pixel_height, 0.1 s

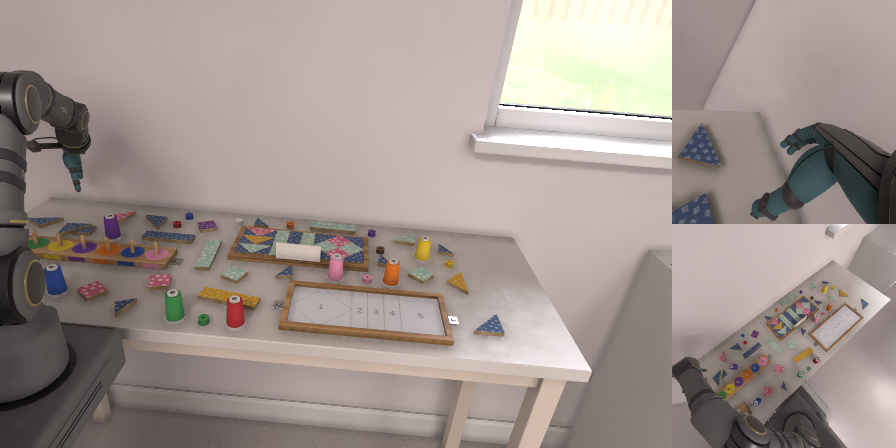R -605 467 1054, 0 100 0, -46 0 89, 70, tips 13 -2 105, 20 81 106, 5 81 105. Base. Camera 567, 3 46 89, 100 -7 0

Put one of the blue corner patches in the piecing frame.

R075181101500523500500t500500500i500500500m500500500 B500500500
